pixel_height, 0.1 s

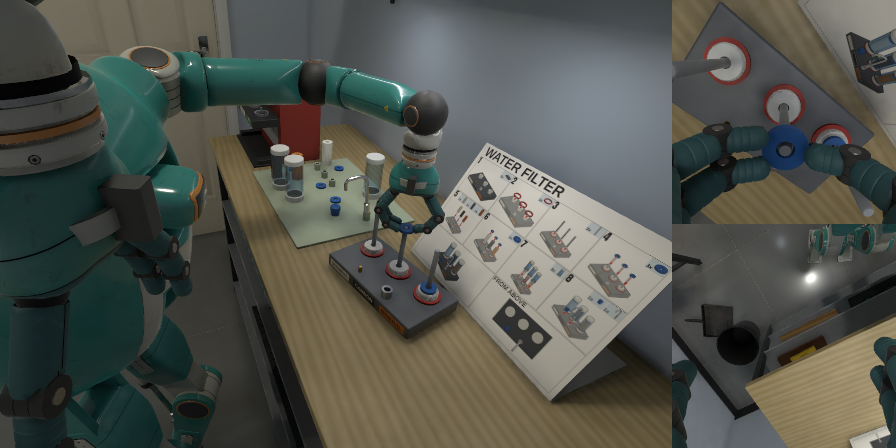R -132 221 163, 0 100 0, 4 0 100, 126, tips 0 -75 146, 12 74 147, -12 74 147. L 158 430 625, 0 100 0, 95 0 -32, 22, tips 0 22 130, 12 -18 131, -12 -16 131. Base. Camera 571, 3 56 83, 100 -5 0

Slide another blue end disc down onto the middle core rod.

R122353350 L404232136500500500485t500494497i500505498m500505498
